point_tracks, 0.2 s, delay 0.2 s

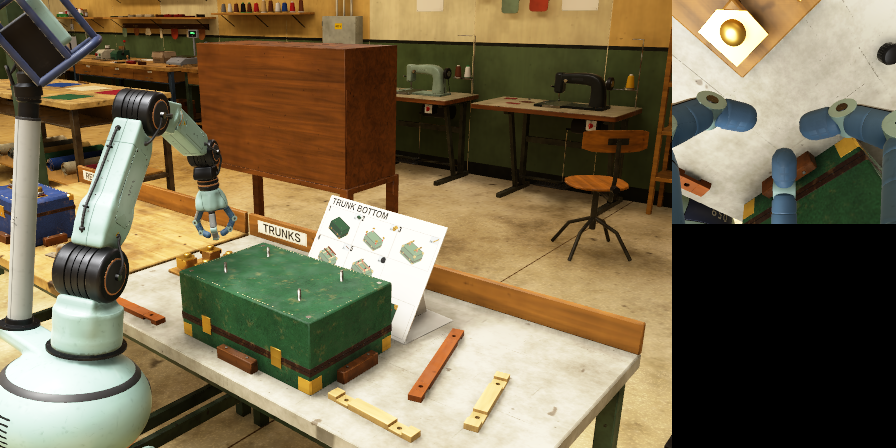R -344 40 1933, 10 94 32, 92 4 -40, 30, tips 0 -29 134, 17 10 131, -17 10 131. Base. Camera 774, -1 -95 -31
0: (209.7, 197.2, 1.894)
1: (209.0, 236.3, 1.943)
2: (223.6, 237.1, 1.923)
3: (0.000, -0.029, 0.134)
4: (0.017, 0.010, 0.131)
5: (-0.017, 0.010, 0.131)
base: (0.000, 0.000, 0.000)

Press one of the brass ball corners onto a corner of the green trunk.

0: (201.0, 204.0, 1.948)
1: (196.7, 241.7, 1.995)
2: (211.1, 244.0, 1.973)
3: (0.000, -0.024, 0.133)
4: (0.021, 0.012, 0.133)
5: (-0.021, 0.012, 0.133)
